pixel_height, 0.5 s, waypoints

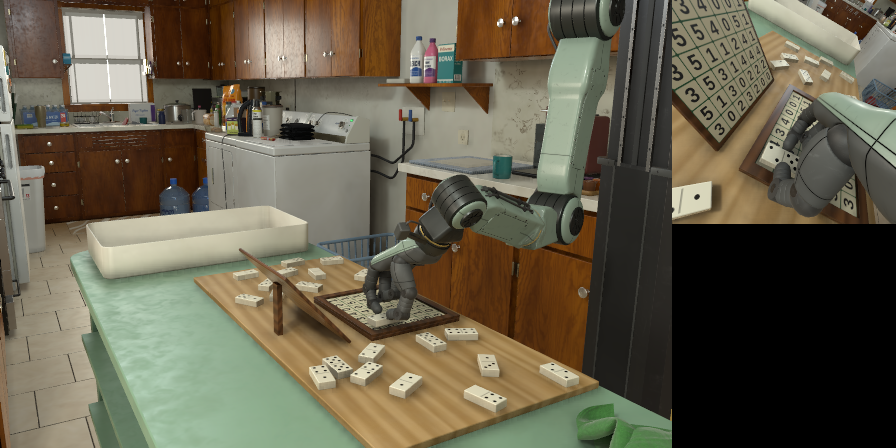R 88 410 1037, -15 98 -13, -50 4 87, 10, tips 22 36 128, 24 76 131, 8 54 76, -14 52 67. Camera 446, 0 22 98, 100 0 0

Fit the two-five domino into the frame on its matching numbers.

R383321028500500500496t500502499i500498499m500499500r500499500
